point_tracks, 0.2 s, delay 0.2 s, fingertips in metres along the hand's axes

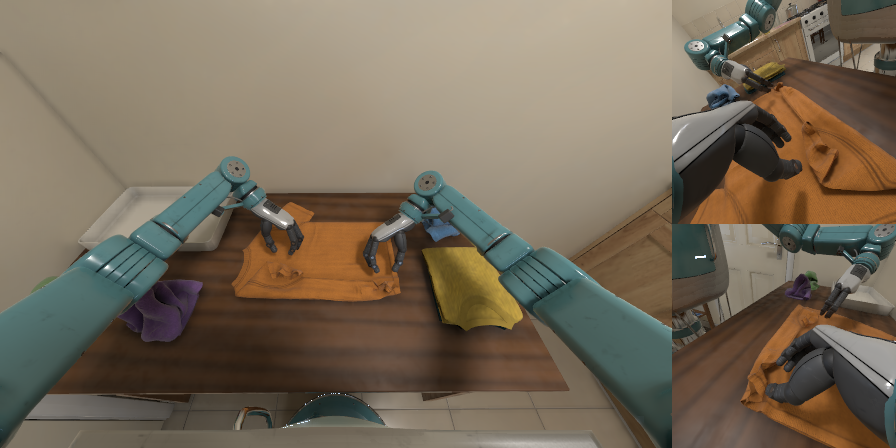R 126 109 567, 0 97 23, -100 0 0, 31, tips 15 24 125, 21 70 125, 4 70 125. L -142 66 600, 1 86 50, -99 -6 11, 32, tips 15 -24 124, 21 -70 125, 4 -70 125. Base. Head 0 49. Camera 1353, 0 -66 -75
0: (387.0, 219.6, 0.540)
1: (394.8, 265.9, 0.567)
2: (374.5, 265.9, 0.567)
3 thumb: (0.015, 0.024, 0.125)
4 index: (0.021, 0.070, 0.125)
5 middle: (0.004, 0.070, 0.125)
10: (275.5, 207.5, 0.539)
11: (272.5, 247.1, 0.602)
12: (291.1, 248.4, 0.597)
13 thumb: (0.015, -0.024, 0.124)
14 index: (0.021, -0.070, 0.125)
15 middle: (0.004, -0.070, 0.125)
base: (0.000, 0.000, 0.000)
head: (-0.001, 0.849)

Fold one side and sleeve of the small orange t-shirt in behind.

0: (390.1, 210.0, 0.515)
1: (394.9, 253.0, 0.571)
2: (374.8, 253.1, 0.571)
4 index: (0.021, 0.070, 0.126)
10: (272.5, 198.9, 0.528)
11: (271.4, 237.4, 0.601)
12: (290.7, 236.8, 0.602)
15 middle: (0.004, -0.071, 0.125)
head: (0.001, 0.850)
